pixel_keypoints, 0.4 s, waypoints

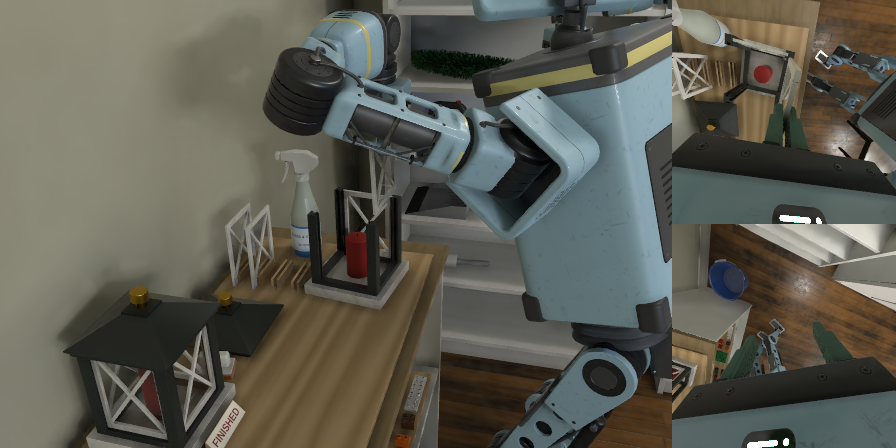R 584 -381 1685, 4 89 45, 95 -18 25, 77. L 90 -161 1273, 9 85 52, 91 15 -39, 5. Base. Camera 783, -5 -89 -45

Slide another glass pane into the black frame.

R730207500 L547363551552448543543446541
